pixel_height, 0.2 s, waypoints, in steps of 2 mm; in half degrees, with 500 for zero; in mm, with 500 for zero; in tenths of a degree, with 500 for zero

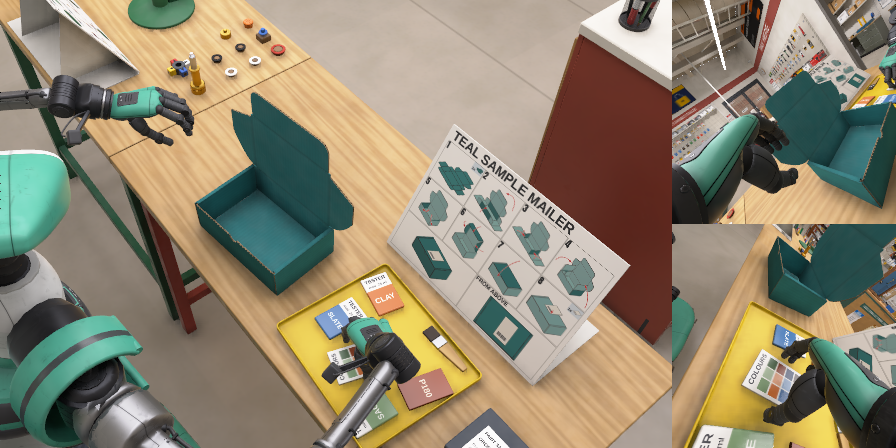R 47 1201 616, -1 100 2, -32 -2 95, 82, tips 15 -2 124, 24 95 126, 6 95 125, -10 40 66, -21 39 60. L -315 1013 1015, 56 82 5, -82 57 -6, 37, tips 15 -21 124, 21 -73 125, 4 -73 125, -12 -73 121, -27 -75 109. Base. Camera 2048, 0 79 61, 100 0 0

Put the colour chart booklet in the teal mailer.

R358360420500500500499t500500500i500500500m500500500r500500500l500500500 L176134518500500500501t500500500i501499500m500500500r500500500l500500500 B500500500
